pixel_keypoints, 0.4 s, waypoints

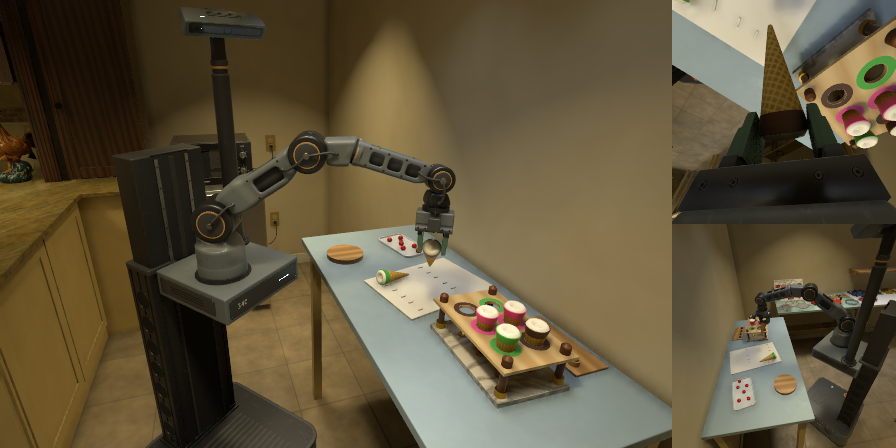R 258 65 1040, -3 96 27, 96 10 -25, 50. Base. Camera 1522, 1 -93 -37

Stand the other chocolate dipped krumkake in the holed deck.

R609465488599535442622534462 B500500500
